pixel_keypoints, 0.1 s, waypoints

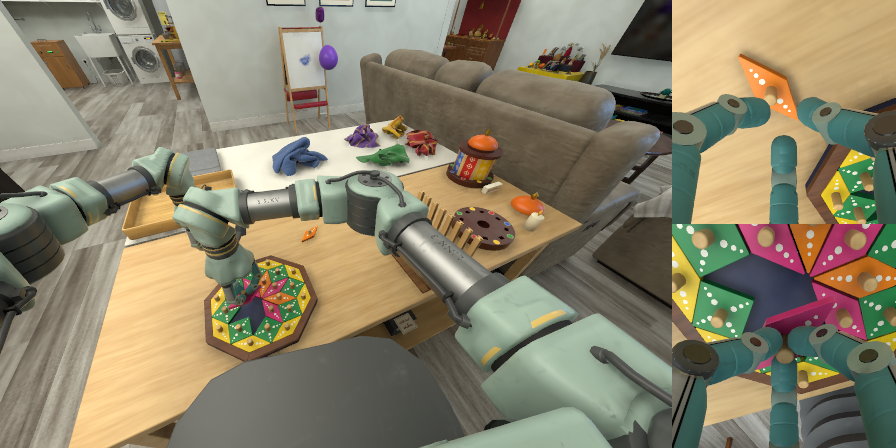R -218 158 547, -1 74 67, 88 32 -35, 7, tips 0 -10 146, 10 6 147, -11 7 146. L -370 50 681, 0 73 69, 88 -32 34, 21, tips 0 18 147, 16 -10 147, -16 -9 146. Base. Head -12 43. Camera 585, 1 -73 -68

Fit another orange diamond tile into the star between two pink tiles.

R394548505406595501411601506t500506498i491497495m509496495 L359476503381520500369526504t500500499i500500499m501500500 B496512504
